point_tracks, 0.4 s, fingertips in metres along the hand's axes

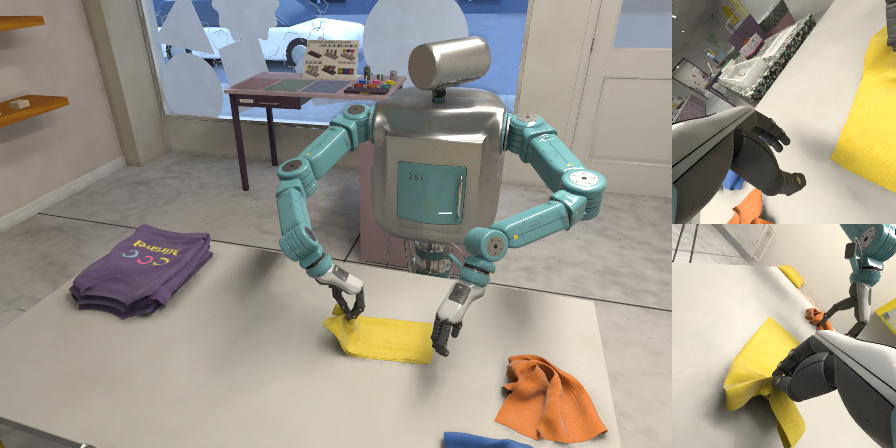R 30 213 1168, 4 87 48, 97 8 -24, 0, tips 17 47 122, 22 56 126, 5 51 124. L 241 249 1037, 4 88 48, 63 -39 67, 46, tips 15 -16 124, 21 -77 126, 4 -77 126. Base. Camera 1618, -4 -88 -48
0: (345.7, 270.2, 1.110)
1: (343.3, 310.7, 1.170)
2: (351.3, 311.8, 1.166)
3 thumb: (0.017, 0.047, 0.122)
4 index: (0.022, 0.056, 0.126)
5 middle: (0.005, 0.051, 0.124)
10: (451.6, 294.1, 0.979)
11: (454.4, 330.9, 1.059)
12: (439.7, 347.9, 1.015)
13 thumb: (0.015, -0.016, 0.124)
14 index: (0.021, -0.077, 0.126)
15 middle: (0.004, -0.077, 0.126)
base: (0.000, 0.000, 0.000)

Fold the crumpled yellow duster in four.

0: (355.7, 265.1, 1.098)
1: (350.0, 305.9, 1.159)
2: (358.1, 307.3, 1.155)
3 thumb: (0.019, 0.072, 0.108)
4 index: (0.019, 0.032, 0.115)
5 middle: (0.004, 0.043, 0.120)
10: (451.5, 294.1, 0.979)
11: (454.3, 330.9, 1.059)
12: (439.6, 347.9, 1.015)
